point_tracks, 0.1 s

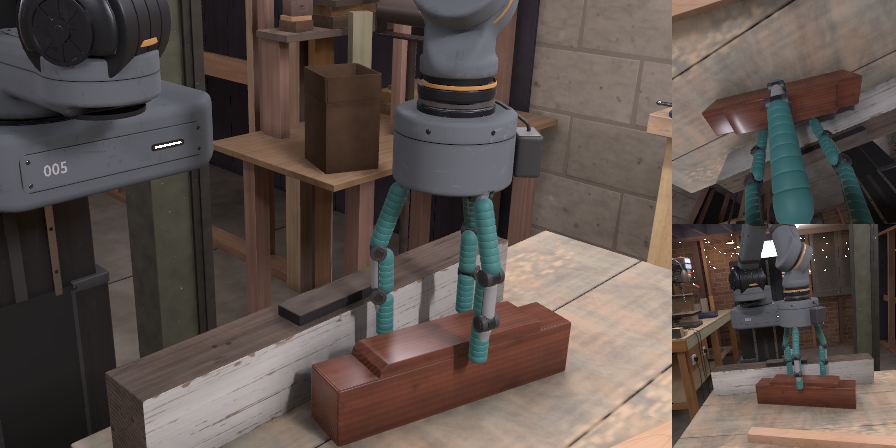R 96 90 733, -1 93 36, -51 31 -80, 88. Camera 418, 1 -93 -36
0: (449.1, 197.9, 0.690)
1: (464.0, 299.9, 0.777)
2: (415.5, 348.4, 0.690)

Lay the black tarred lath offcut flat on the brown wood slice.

0: (449.9, 187.8, 0.687)
1: (464.7, 291.5, 0.774)
2: (416.0, 339.1, 0.687)
